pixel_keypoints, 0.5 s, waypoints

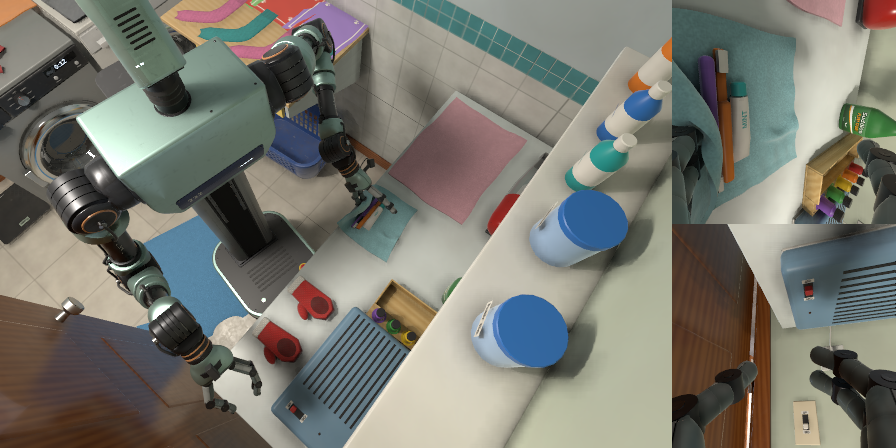R -208 385 857, 49 78 38, 76 -60 24, 45, tips 0 -32 145, 12 31 146, -12 30 146. L 126 -53 1190, 55 68 49, 55 15 -82, 126, tips 0 73 145, 12 -72 146, -12 -72 146. Base. Camera 2033, 0 -37 -93

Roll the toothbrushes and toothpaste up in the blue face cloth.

R374704500394773499419739501t500500500i500500500m500501500 L527432487562481497532470488t500499500i500501500m500501500 B500500500
